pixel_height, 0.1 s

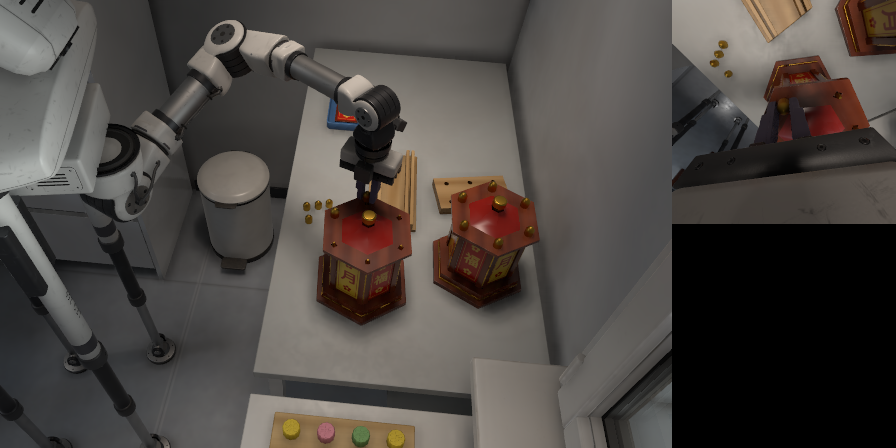R 94 894 799, 0 100 -1, 90 0 -43, 17. Base. Camera 1102, 3 78 63, 100 -3 0

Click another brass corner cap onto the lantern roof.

R366195202500500500483
